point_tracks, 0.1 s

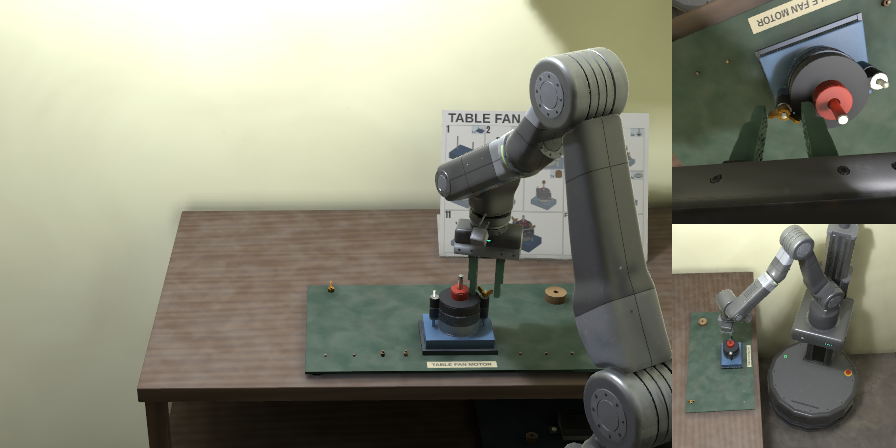R 260 111 1946, 1 89 46, -97 -10 21, 31. Camera 1965, 0 -89 -46
0: (488.3, 225.8, 1.891)
1: (499.1, 288.6, 1.940)
2: (469.8, 285.2, 1.951)

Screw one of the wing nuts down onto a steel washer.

0: (488.3, 225.9, 1.891)
1: (498.3, 285.2, 1.951)
2: (470.5, 288.9, 1.941)
